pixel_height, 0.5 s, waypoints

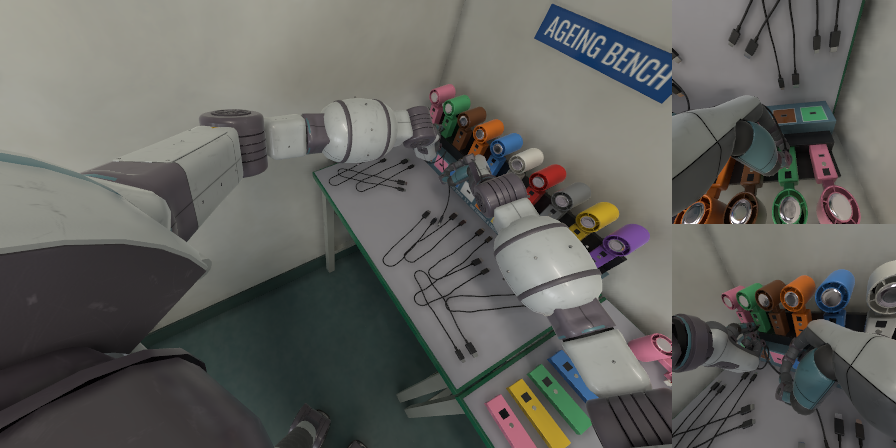R 331 636 621, -48 71 52, 74 0 68, 0, tips 25 47 134, 30 62 135, 9 56 79. L 333 610 781, 61 11 79, -10 -97 21, 0, tips 22 -48 153, 25 -69 155, 9 -55 79. Base. Camera 743, 0 82 57, 100 0 0

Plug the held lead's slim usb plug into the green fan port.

R445173107500500500501t500510495i500491494m500500500 L438131133t502484494i502516494m500500500 B500500500
